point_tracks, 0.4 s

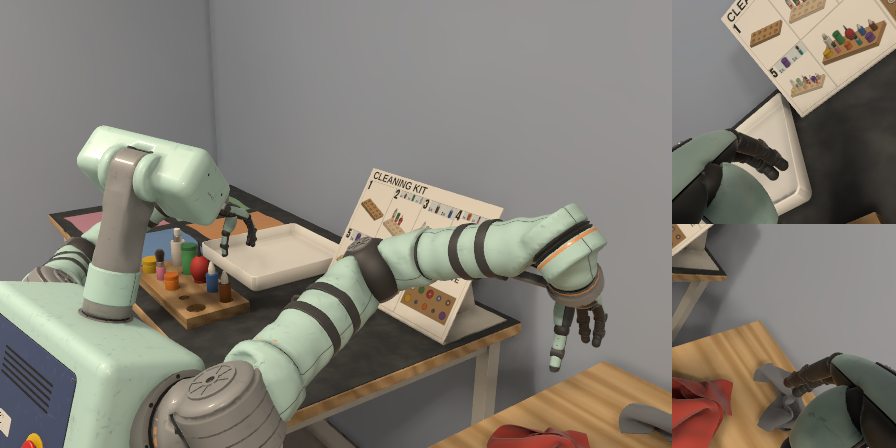R 308 164 863, 0 95 31, 70 -22 68, 81, tips 13 -10 103, 18 89 104, 3 90 105. L -214 50 1458, -1 95 32, -60 25 -76, 68, tips 13 1 104, 17 -79 105, 3 -80 105. Base. Camera 1461, 0 -95 -32
0: (583.1, 263.3, 0.826)
1: (553.8, 363.7, 0.829)
2: (589.1, 336.2, 0.898)
3: (0.013, -0.010, 0.103)
4: (0.018, 0.089, 0.104)
5: (0.003, 0.090, 0.105)
10: (235.4, 193.0, 1.420)
11: (222.9, 251.3, 1.425)
12: (251.4, 240.2, 1.492)
13: (0.013, 0.001, 0.104)
14: (0.017, -0.079, 0.105)
15: (0.003, -0.080, 0.105)
base: (0.000, 0.000, 0.000)

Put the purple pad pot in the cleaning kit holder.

0: (583.3, 263.7, 0.826)
1: (553.9, 364.0, 0.829)
2: (589.1, 336.5, 0.898)
10: (271.5, 202.4, 1.407)
11: (257.5, 260.8, 1.415)
12: (288.1, 250.2, 1.475)
